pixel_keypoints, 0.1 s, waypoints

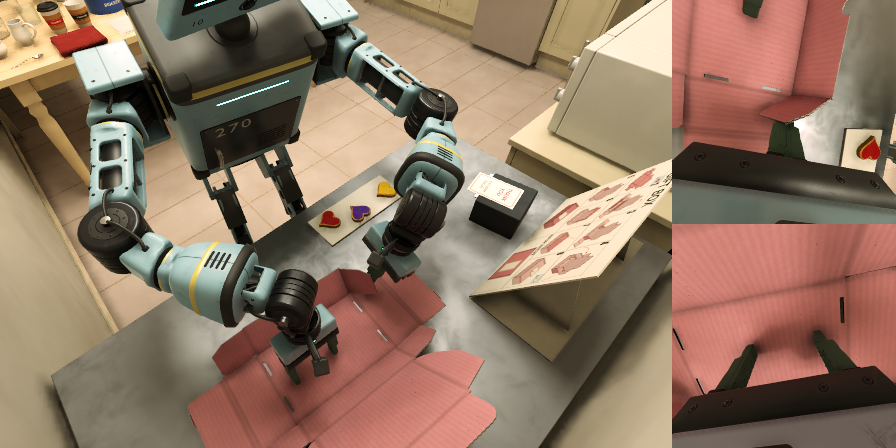R -42 267 740, 13 72 68, -78 50 -38, 80. L 73 113 811, -35 64 69, -55 -74 40, 0. Base. Camera 1555, -3 -64 -77

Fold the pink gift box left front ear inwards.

R467659516498683517455733513 L536558468509601472516616468 B500500501
